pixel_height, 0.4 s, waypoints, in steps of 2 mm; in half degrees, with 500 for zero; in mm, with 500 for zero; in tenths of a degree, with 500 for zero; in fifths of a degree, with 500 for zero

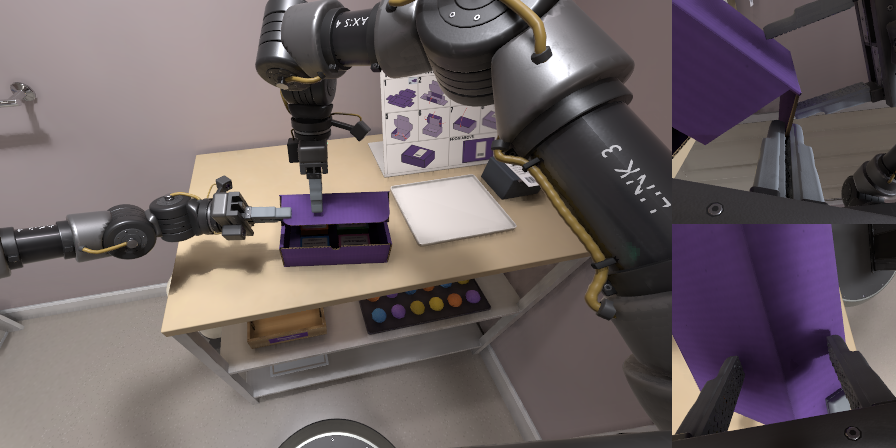R -38 389 418, 2 98 -22, 5 -22 -97, 68. L -97 402 378, 100 0 4, 2 -94 -35, 2. Base. Head -4 49. Camera 1409, 0 75 66, 100 0 0

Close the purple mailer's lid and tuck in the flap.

R316199505500500500500 L281213505501500499515 B500500500
